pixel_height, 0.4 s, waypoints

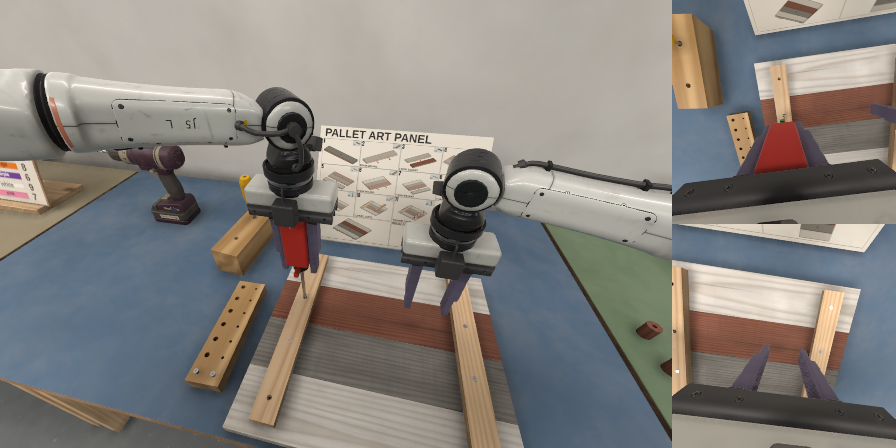R 166 426 286, 0 100 0, 98 0 -21, 54. L -65 369 333, 0 100 0, 98 0 -19, 42. Base. Head 0 40. Camera 515, 0 64 77, 100 0 0

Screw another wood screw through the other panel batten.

R425301088500500500500 L300267130500501500490 B500500500 E500500
